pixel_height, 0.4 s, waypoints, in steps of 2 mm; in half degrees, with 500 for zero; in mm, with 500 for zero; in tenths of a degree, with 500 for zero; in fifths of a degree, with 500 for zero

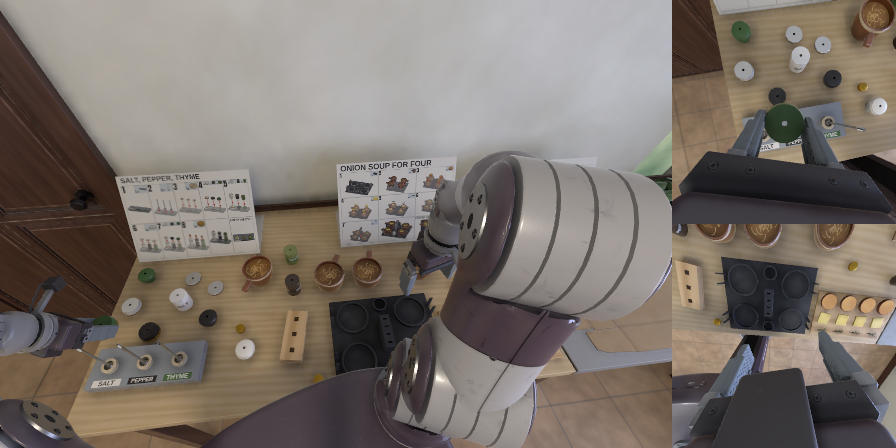R 193 532 324, 1 100 0, 92 -1 38, 94. L -540 647 264, 9 90 42, 97 2 -25, 51. Base. Head -22 48. Camera 1705, 0 74 67, 100 0 0

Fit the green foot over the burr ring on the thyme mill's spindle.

R426278587500500500500 L134353532499520499489 B500500500
